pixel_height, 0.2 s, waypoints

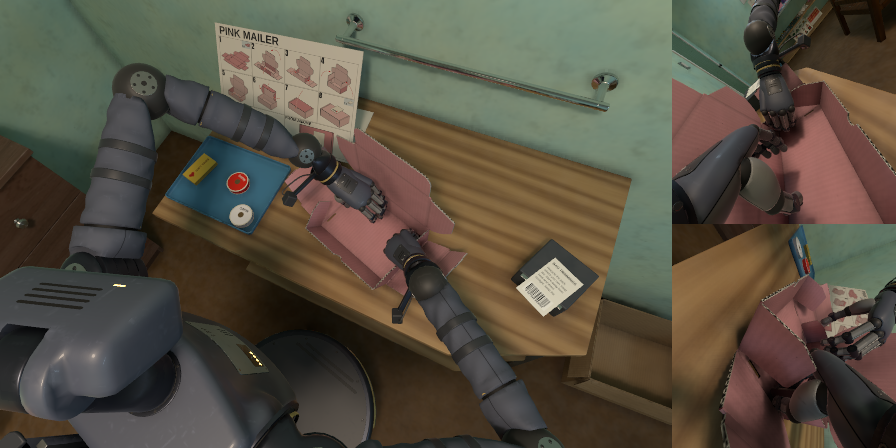R 66 925 346, 35 85 39, -75 1 66, 0, tips 15 37 125, 21 51 125, 4 52 124, -12 48 121, -28 50 109. L -48 860 434, 12 99 10, -83 5 55, 63, tips 15 -10 125, 21 -85 126, 4 -90 125, -13 -91 122, -28 -94 107. Base. Camera 945, -11 90 42, 99 12 0

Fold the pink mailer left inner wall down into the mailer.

R409253003498500500500t502513496i500496499m500500500r500499500l500500500 L352211121488509486488t500496499i500505500m500511500r500511500l500509502
